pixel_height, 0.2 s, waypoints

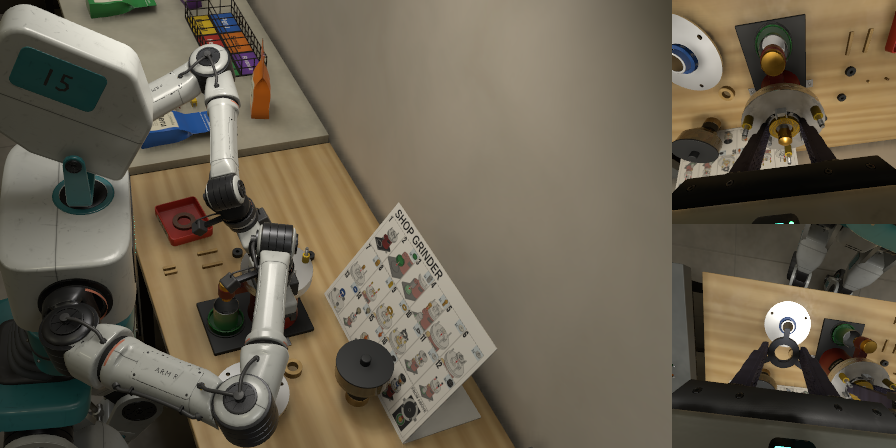R 12 1207 919, 0 100 0, -38 -1 92, 57. L 12 1256 1150, 39 91 16, -39 0 92, 55. Base. Camera 1434, 8 70 71, 99 -12 0

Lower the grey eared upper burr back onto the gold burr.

R266335227500500500490 L271262178500500500510
